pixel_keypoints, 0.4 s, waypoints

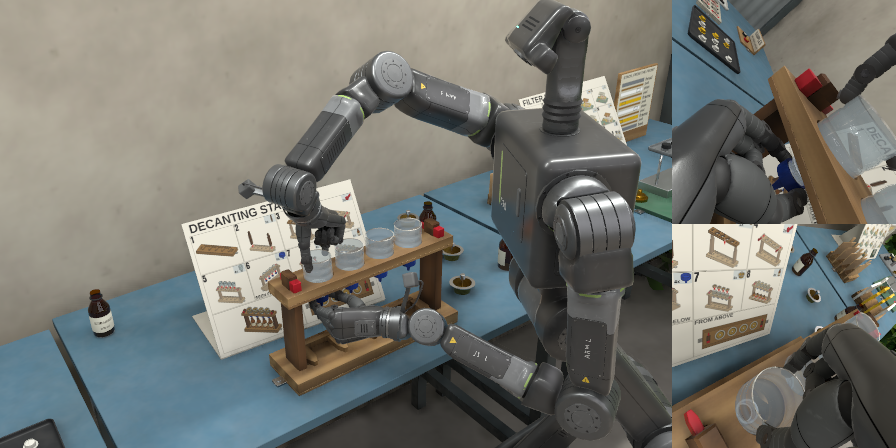R -37 65 1319, 4 89 45, 44 -42 79, 32, tips 15 15 124, 15 80 125, 7 45 63, -10 43 56, -22 42 50. L -28 149 1355, -60 -33 73, 80 -31 51, 14, tips 16 -26 124, 16 -65 126, 7 -45 63, -10 -43 56, -22 -42 51. Base. Camera 910, -4 -89 -45

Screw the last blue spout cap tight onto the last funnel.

R477464500473558498486537502t500499500i501501500m500500500r500500500l500500500 L522649500489607498481612503t500482495i503519494r500500500l500500500 B500500500
